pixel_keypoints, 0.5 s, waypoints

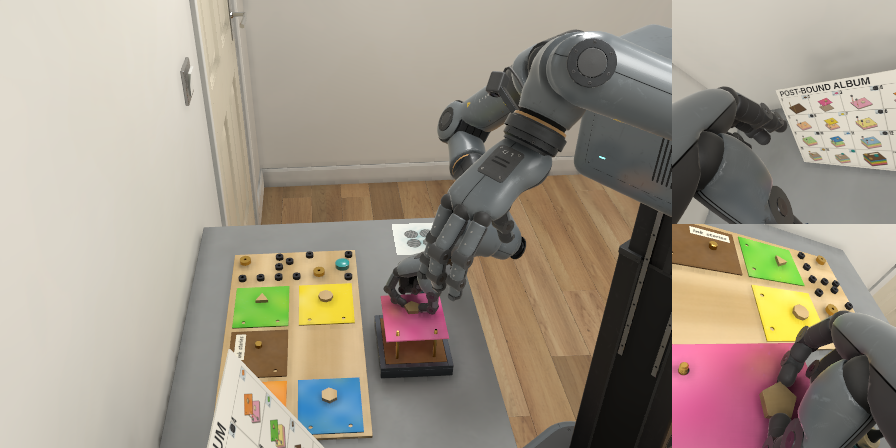R 146 160 1365, -1 88 47, -80 -29 53, 13, tips 17 24 108, 25 63 109, 6 45 65, -13 42 58. L 152 33 800, 3 82 58, 79 -37 49, 96, tips 17 13 122, 29 -106 123, 6 -107 125, -18 -107 121. Base. Camera 1858, -3 -82 -58

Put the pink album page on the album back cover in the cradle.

R578554508580638509568630507t501501499i500495498m500500500r500500500 L642404500
